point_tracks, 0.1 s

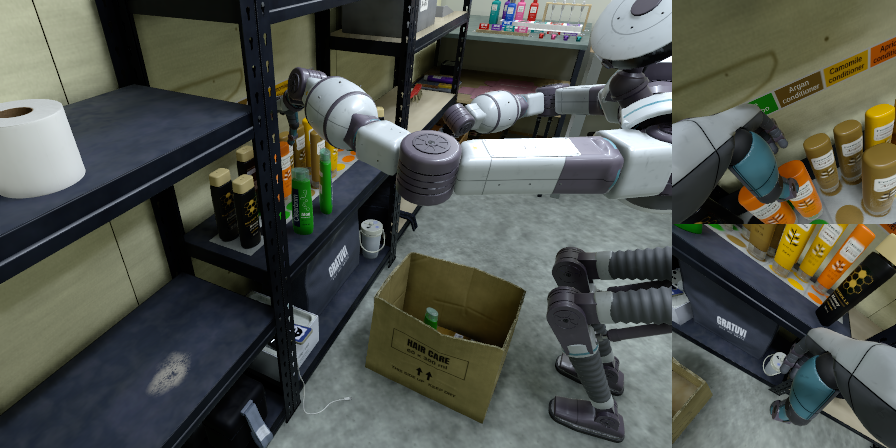R 336 -168 1623, 13 86 49, -87 -13 47, 51, tips 21 22 153, 30 93 155, 6 94 155. L -171 -272 1328, -5 65 76, 86 41 -30, 56, tips 22 -20 153, 30 -96 155, 6 -96 154. Base. Camera 1339, 0 -83 -55
0: (423.8, 147.7, 1.564)
1: (434.1, 178.8, 1.606)
2: (415.8, 177.3, 1.639)
3: (0.021, 0.022, 0.153)
4: (0.030, 0.093, 0.155)
5: (0.006, 0.094, 0.155)
10: (276.9, 100.4, 1.238)
11: (289.4, 138.7, 1.317)
12: (268.9, 130.0, 1.340)
13: (0.022, -0.020, 0.153)
14: (0.030, -0.096, 0.155)
15: (0.006, -0.096, 0.154)
base: (0.000, 0.000, 0.000)

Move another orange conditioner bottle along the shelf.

0: (423.7, 147.8, 1.565)
1: (434.1, 178.9, 1.607)
2: (415.7, 177.4, 1.640)
10: (277.5, 109.2, 1.253)
11: (289.8, 146.5, 1.332)
12: (269.5, 137.9, 1.355)
13: (0.021, -0.020, 0.153)
